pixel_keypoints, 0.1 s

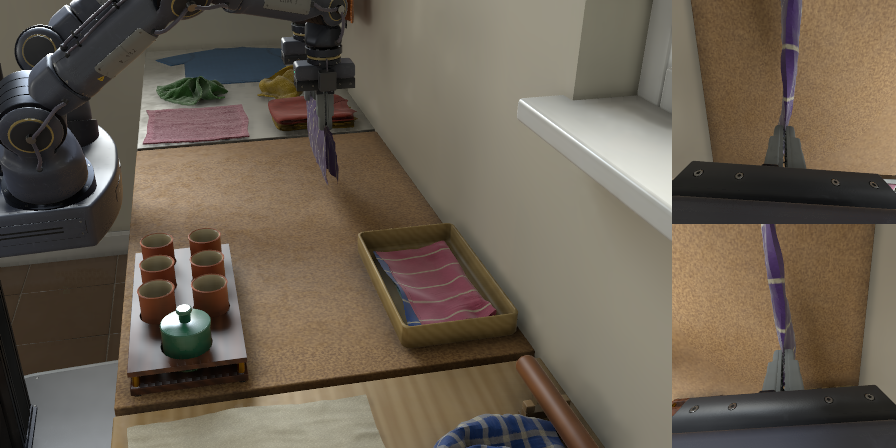R -21 -196 1490, 1 89 45, 98 -9 15, 2. L -56 -280 1653, 1 89 45, -98 9 -15, 2. Base. Camera 676, -1 -89 -45

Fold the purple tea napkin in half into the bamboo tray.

R487258501482349500496348501 L472222501466306500479305501 B500500500
